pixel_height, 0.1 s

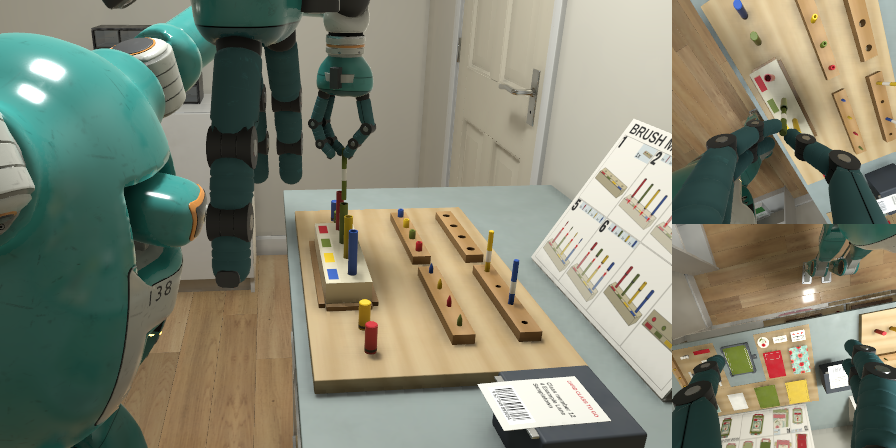R -44 120 336, 0 100 0, 4 0 100, 126, tips 0 -75 146, 12 74 147, -12 74 147. L 16 263 980, 0 100 0, 91 0 -42, 5, tips 0 9 145, 12 -10 145, -12 -17 146. Base. Camera 493, 1 37 93, 100 -1 0

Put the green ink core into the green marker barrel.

R256198373 L343151224500500500497t500498499i500502499m500500500 B500500500
